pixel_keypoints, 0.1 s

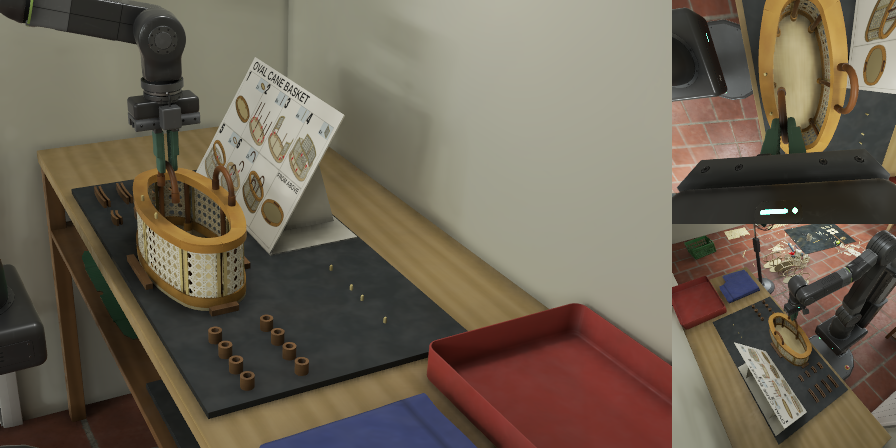R -291 -103 1540, -3 90 43, 89 -18 43, 10. Base. Camera 824, 4 -90 -44

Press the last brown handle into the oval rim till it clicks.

R309312508307413509319410507 B500500500
